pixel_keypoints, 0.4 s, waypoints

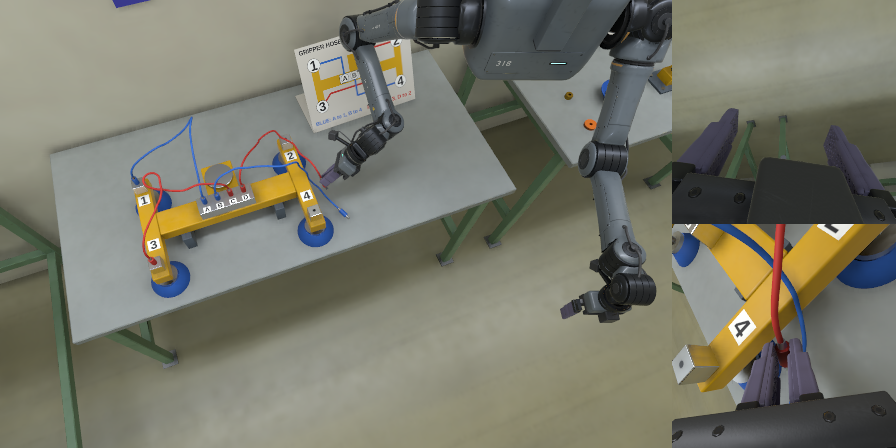R -33 -141 1411, -66 48 58, 13 -68 72, 14. L 658 235 1178, -1 43 90, -100 0 -1, 94. Base. Camera 1335, 1 -43 -90

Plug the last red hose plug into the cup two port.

R511359512479389498479383488 L771612500 B500500500
